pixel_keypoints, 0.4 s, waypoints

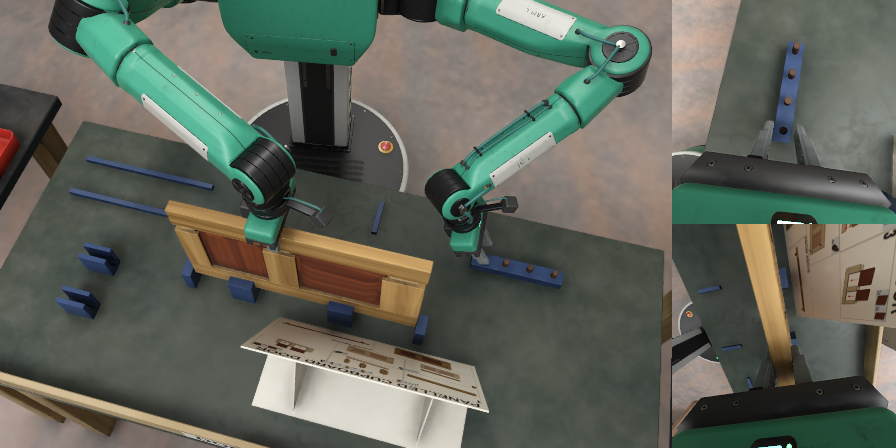R -100 23 1086, 1 47 88, -26 85 -45, 21. L 300 54 1309, 46 52 72, -26 86 -45, 31. Base. Camera 1244, -1 -47 -88

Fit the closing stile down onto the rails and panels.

R436475521443518514440534523 L625501516642562514646530514 B500500500
